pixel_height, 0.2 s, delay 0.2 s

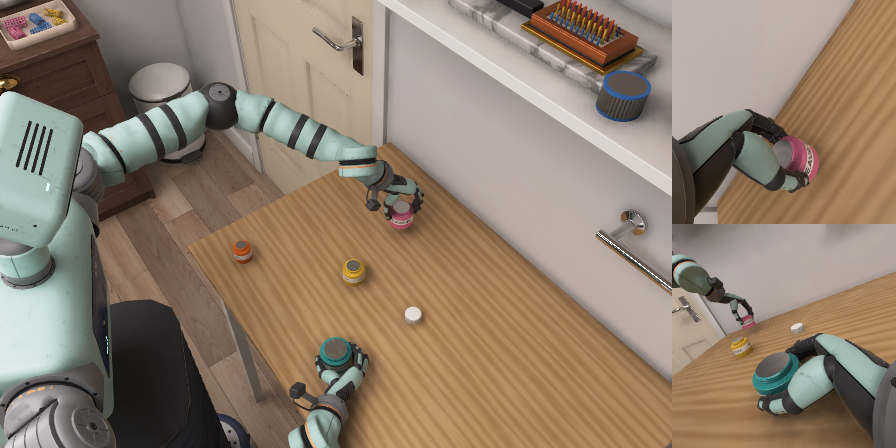R -46 1041 570, -33 37 87, 93 -1 36, 52, tips 14 8 105, 18 73 105, 4 74 105. L 102 999 892, 0 100 0, -94 0 -35, 46, tips 12 -9 105, 18 -67 105, 3 -68 105. Base. Camera 1062, -3 76 65, 100 4 0

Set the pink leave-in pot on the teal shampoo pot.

R334355017500500500485t501531493i499477497m500489498 L386233091500409500485t502479496i500512498m501508498 B500500500
